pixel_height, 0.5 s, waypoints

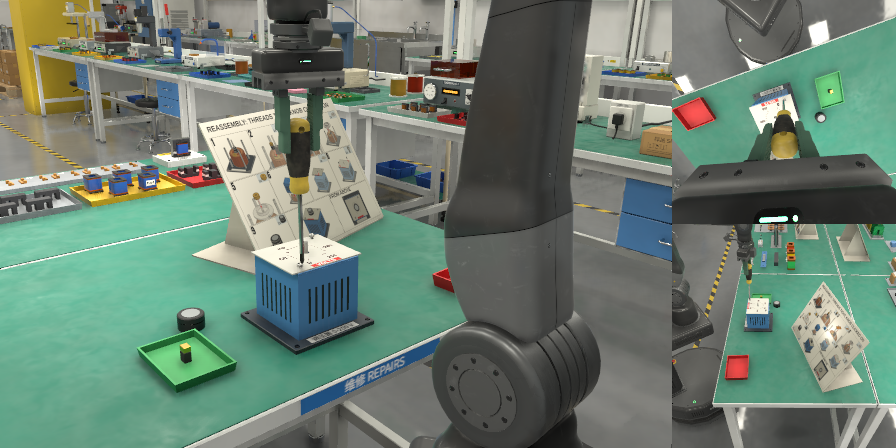R -48 174 844, 0 100 0, -90 0 -44, 31. Base. Camera 469, 0 32 95, 100 -1 0

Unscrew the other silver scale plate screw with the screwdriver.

R298136302500589500491 B500500500
